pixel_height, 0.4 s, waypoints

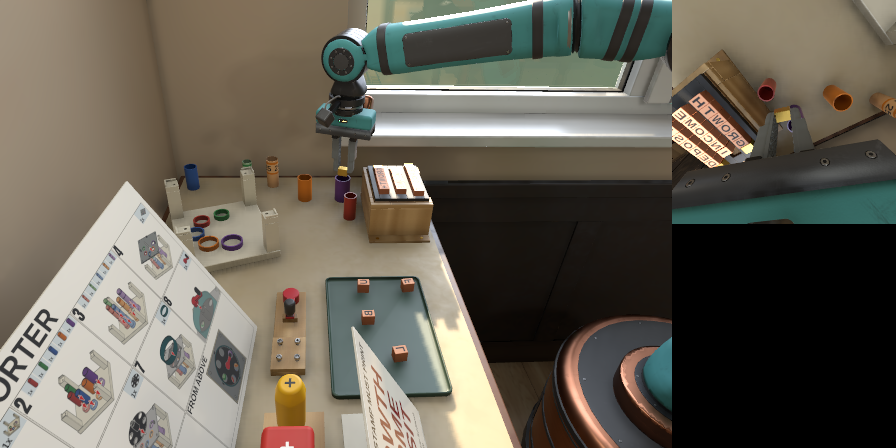R 30 460 898, 0 100 0, -96 0 28, 19. Camera 572, 2 56 83, 100 -3 0

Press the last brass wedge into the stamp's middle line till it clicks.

R389150135500466499481
